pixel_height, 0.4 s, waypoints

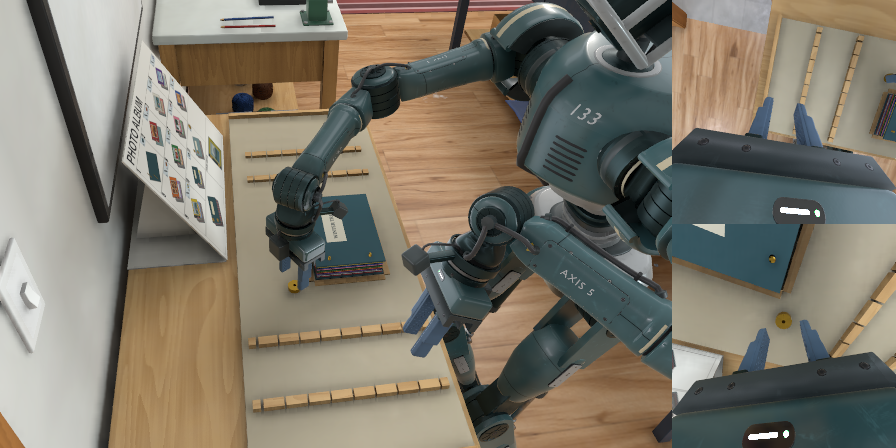R -34 827 714, -1 100 1, 65 2 -76, 44. L 143 649 457, -35 92 -18, -16 13 98, 30. Base. Camera 884, 4 70 72, 100 -5 0

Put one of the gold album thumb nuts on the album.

R294284022500500500500 L416336235 B500500500
